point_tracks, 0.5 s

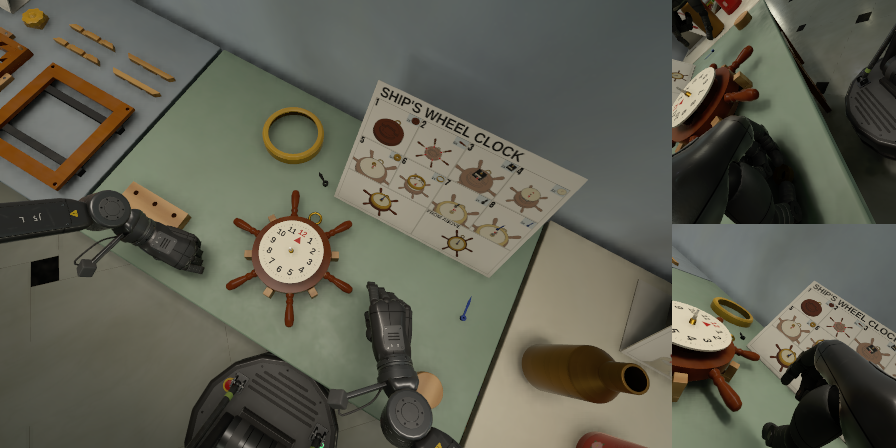R 67 156 683, -14 -18 97, 5 -98 -18, 30, tips 14 16 125, 15 77 125, 6 43 74, -10 40 66, -22 39 59. L -342 93 786, -6 32 95, -92 -39 8, 8, tips 17 -30 106, 18 -62 107, 6 -44 73, -10 -40 65, -21 -39 59. Base. Camera 788, 6 -32 -95
0: (385.7, 329.7, 0.566)
1: (367.6, 312.1, 0.687)
2: (369.2, 288.8, 0.678)
3: (0.014, 0.016, 0.125)
4: (0.015, 0.077, 0.125)
5: (0.006, 0.043, 0.074)
6: (-0.010, 0.040, 0.066)
7: (-0.022, 0.039, 0.059)
10: (165.3, 250.4, 0.673)
11: (181.5, 260.8, 0.787)
12: (192.2, 265.5, 0.785)
13: (0.017, -0.030, 0.106)
14: (0.018, -0.062, 0.107)
15: (0.006, -0.044, 0.073)
16: (-0.010, -0.040, 0.065)
17: (-0.021, -0.039, 0.059)
base: (0.000, 0.000, 0.000)

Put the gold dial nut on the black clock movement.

0: (385.4, 329.5, 0.566)
1: (367.4, 311.9, 0.687)
2: (369.0, 288.6, 0.678)
3: (0.015, 0.016, 0.125)
4: (0.015, 0.078, 0.125)
5: (0.006, 0.044, 0.075)
6: (-0.010, 0.040, 0.067)
7: (-0.021, 0.039, 0.059)
10: (169.2, 247.8, 0.645)
11: (187.0, 258.6, 0.760)
12: (194.9, 262.3, 0.759)
13: (0.017, -0.032, 0.105)
14: (0.019, -0.057, 0.106)
15: (0.006, -0.044, 0.067)
16: (-0.010, -0.040, 0.059)
17: (-0.020, -0.040, 0.054)
